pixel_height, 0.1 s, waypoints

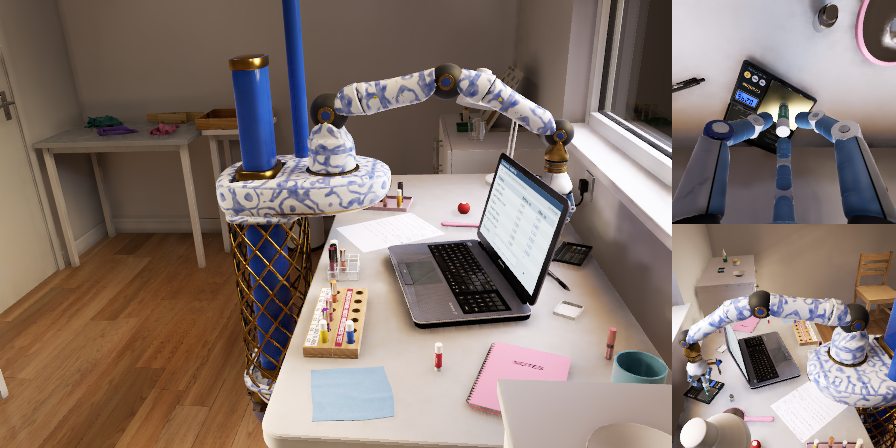R 570 614 1467, 0 100 -1, 61 1 79, 31, tips 0 -23 147, 20 12 147, -20 11 147. Base. Camera 695, -2 37 93, 100 5 0

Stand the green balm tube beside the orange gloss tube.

R550221082501499500499t500502500i498499500m502498500 B499500500
